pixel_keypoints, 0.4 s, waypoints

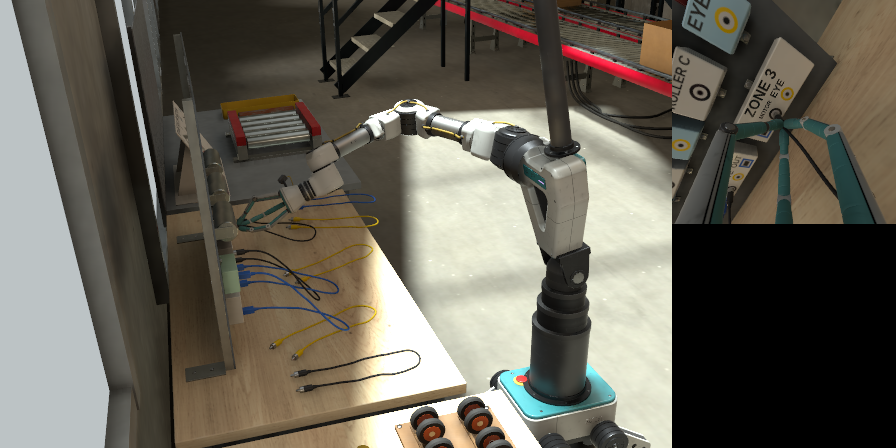R -282 2 2142, -89 46 -1, 40 79 47, 3, tips 0 -7 199, 5 3 200, -8 5 200. Base. Camera 986, -7 -90 -43

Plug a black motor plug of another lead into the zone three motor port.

R436472498398497499401502497t500507498i488493495m511493495 B500500500
